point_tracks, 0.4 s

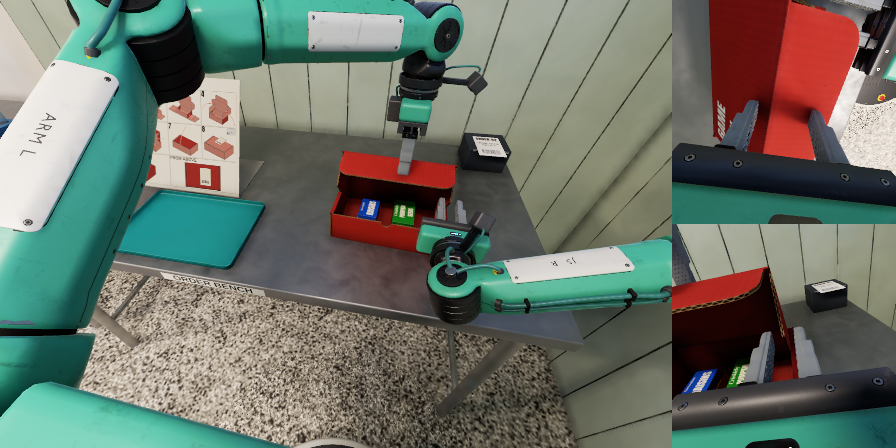R 228 -35 562, 26 -66 71, 97 19 -18, 22. L 135 -124 549, -2 77 64, -24 62 -75, 55. Base. Head 12 44. Camera 499, 0 -72 -70
0: (450.8, 248.6, 0.477)
1: (438.1, 203.6, 0.566)
2: (459.9, 207.3, 0.558)
10: (416.5, 94.4, 0.473)
11: (402.7, 168.5, 0.521)
12: (404.9, 151.3, 0.578)
base: (0.000, 0.000, 0.000)
head: (0.208, 0.768)

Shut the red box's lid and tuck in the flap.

0: (521.6, 232.5, 0.424)
1: (486.1, 208.7, 0.537)
2: (496.7, 211.0, 0.536)
10: (416.9, 94.6, 0.472)
11: (403.0, 168.7, 0.521)
12: (405.1, 151.5, 0.577)
head: (0.209, 0.767)
